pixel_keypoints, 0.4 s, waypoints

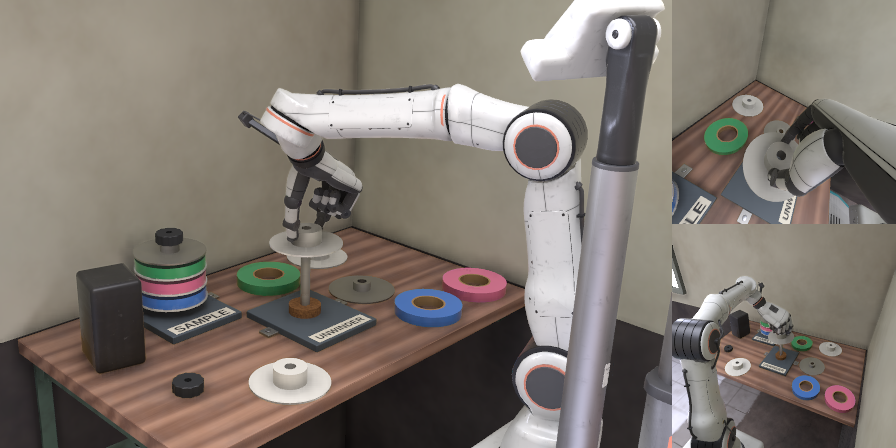R -54 5 1639, -21 85 48, 65 -25 72, 32, tips 21 29 177, 21 100 178, 9 64 89, -15 61 80, -31 59 72. Base. Camera 757, 2 -94 -34

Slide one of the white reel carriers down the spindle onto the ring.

R482470514463555517477547510t501517497i502482496m500500500r500500500l501500500 B500500500
